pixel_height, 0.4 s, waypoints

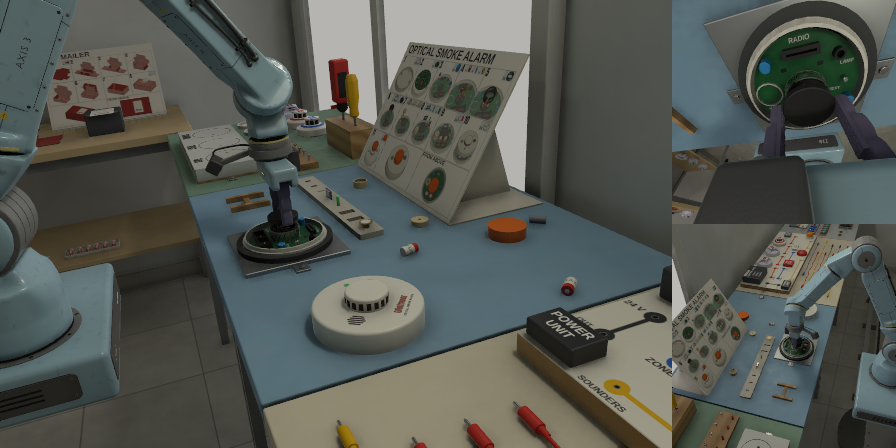R -127 321 877, 0 100 0, 34 0 -94, 49. Base. Camera 384, -4 38 92, 100 9 0

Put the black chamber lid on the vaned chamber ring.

R278213051500500500496 B500500500
